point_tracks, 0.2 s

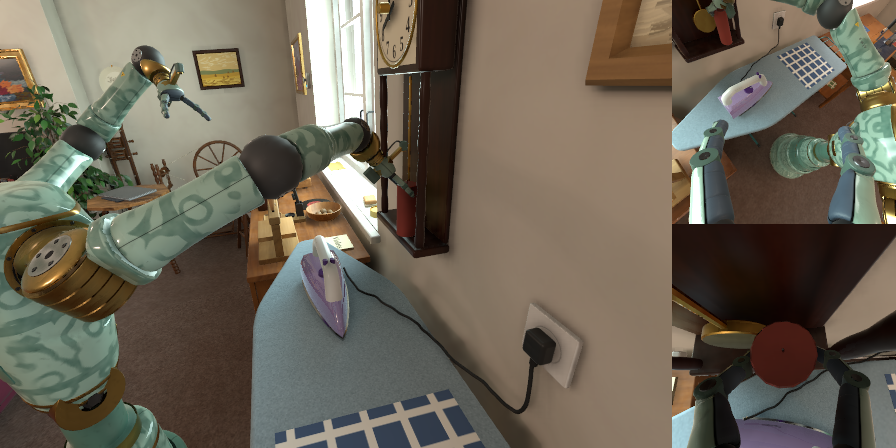R 154 -74 716, 69 59 41, 21 38 -90, 37, tips 0 -24 96, 0 24 97. L -321 -234 707, 60 77 -19, -53 21 -82, 83, tips 0 50 96, 0 -49 97. Camera 1385, -7 -91 -40
0: (369.8, 152.1, 0.667)
1: (400.2, 185.7, 0.742)
2: (410.7, 193.3, 0.691)
3: (0.000, -0.024, 0.096)
4: (0.000, 0.024, 0.097)
10: (159.3, 77.0, 0.730)
11: (164.0, 113.4, 0.664)
12: (207.2, 116.5, 0.749)
13: (0.000, 0.050, 0.096)
14: (0.000, -0.049, 0.097)

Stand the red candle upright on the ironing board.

0: (369.0, 152.2, 0.666)
1: (400.8, 186.7, 0.734)
2: (408.6, 192.4, 0.696)
3: (0.000, -0.002, 0.089)
4: (0.000, -0.007, 0.084)
10: (159.2, 77.0, 0.730)
11: (164.0, 113.4, 0.664)
12: (207.2, 116.5, 0.749)
